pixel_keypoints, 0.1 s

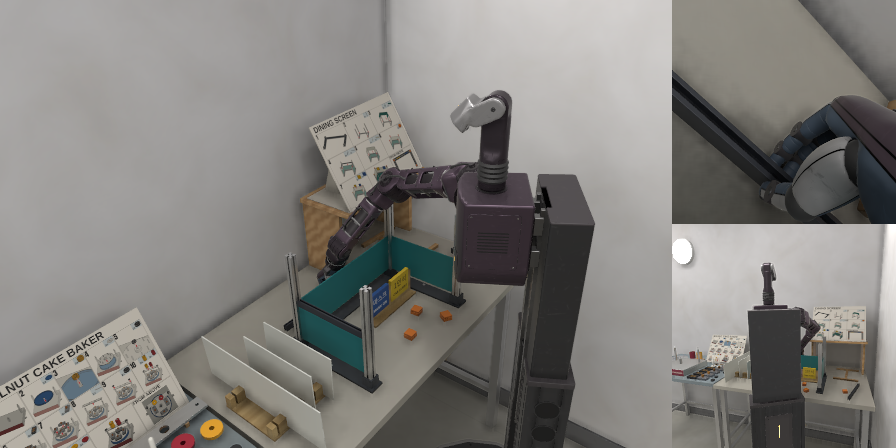R -17 231 1898, 27 91 32, -72 -3 69, 9, tips 13 28 104, 18 49 105, 3 49 105, -11 48 103, -23 45 92. Base. Camera 1157, -7 -87 -50

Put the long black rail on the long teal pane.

R484554500496603502492601498t502517494i499489496m500496498r501496498l500500500 B500500500
